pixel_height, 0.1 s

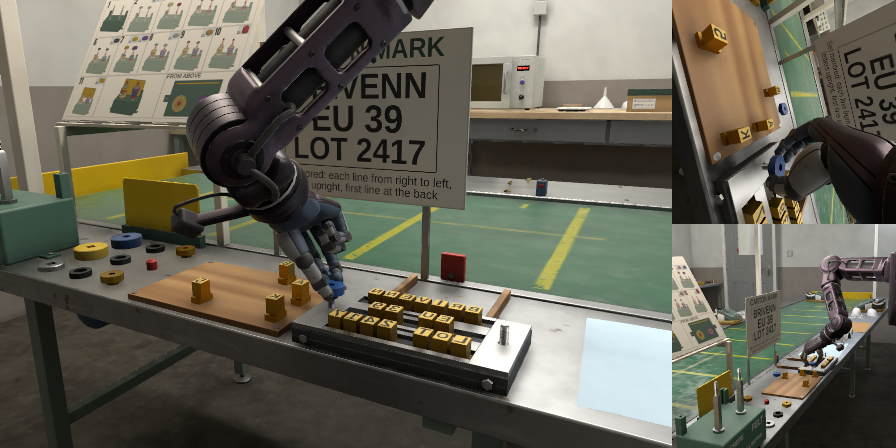R -11 201 544, 44 90 -4, 12 -2 99, 24, tips 13 20 104, 20 56 105, 6 57 105, -9 36 47, -18 36 42. Base. Camera 242, 0 24 97, 100 1 0

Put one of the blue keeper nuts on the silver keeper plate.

R328289032500500500484t500508498i499495499m500496499r500499500l500500500
